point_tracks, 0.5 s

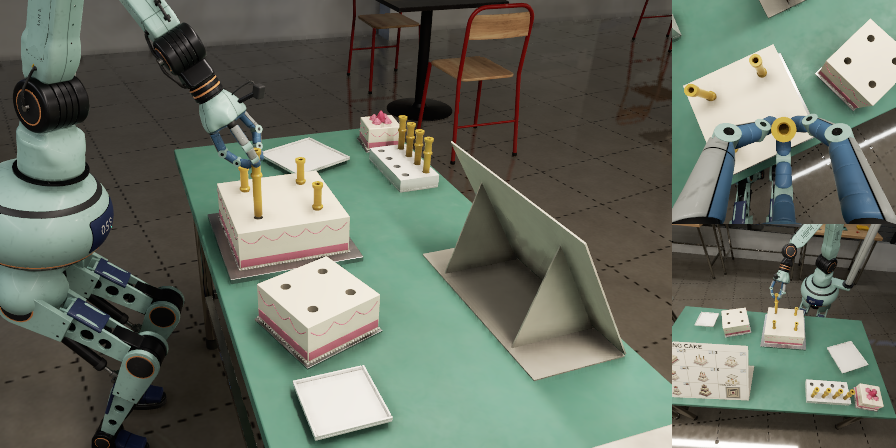R -167 -129 1323, 49 78 40, -53 63 -57, 14, tips 0 -16 146, 14 8 146, -12 6 145. Base. Camera 779, 1 -87 -50
0: (218.3, 108.0, 1.275)
1: (256.7, 153.8, 1.333)
2: (246.6, 163.5, 1.313)
3: (0.000, -0.016, 0.146)
4: (0.014, 0.008, 0.146)
5: (-0.012, 0.006, 0.145)
base: (0.000, 0.000, 0.000)

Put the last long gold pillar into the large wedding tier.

0: (218.6, 113.9, 1.281)
1: (254.7, 161.2, 1.335)
2: (248.8, 167.0, 1.323)
3: (0.001, -0.005, 0.141)
4: (0.002, -0.005, 0.138)
5: (-0.009, 0.004, 0.144)
